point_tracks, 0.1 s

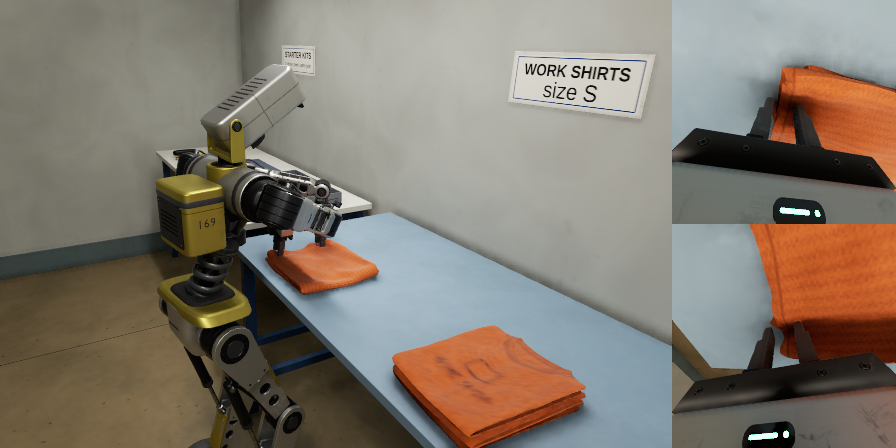R -208 92 1764, -14 84 52, 49 51 -71, 28. L -60 66 1849, -5 92 39, 50 36 -78, 28. Base. Camera 724, 2 -94 -34
0: (280.1, 220.3, 1.702)
1: (274.7, 244.9, 1.781)
2: (280.1, 252.2, 1.747)
10: (320.3, 210.9, 1.802)
11: (322.2, 242.9, 1.830)
12: (316.0, 237.9, 1.868)
base: (0.000, 0.000, 0.000)

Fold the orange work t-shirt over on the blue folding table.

0: (279.7, 220.6, 1.705)
1: (274.0, 244.5, 1.786)
2: (279.3, 252.1, 1.753)
10: (320.3, 211.0, 1.804)
11: (321.7, 242.8, 1.835)
12: (315.6, 237.5, 1.873)
